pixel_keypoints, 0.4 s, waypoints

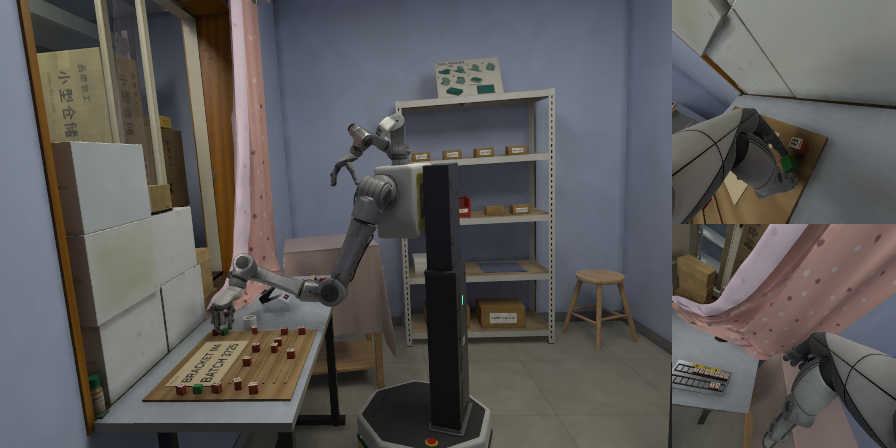R 41 -199 2147, 7 99 14, -90 0 43, 104, tips 9 -10 133, 25 112 135, 7 113 135, -11 113 131. L -398 370 1580, 7 99 14, 61 -15 78, 14, tips 15 -29 134, 16 -73 135, 7 -47 80, -11 -44 71. Base. Camera 598, -7 -99 -14

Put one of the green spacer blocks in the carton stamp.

R506400500t500500500 L385605500391652498385655503t501495500i501505500m500500500r500500500 B500500500
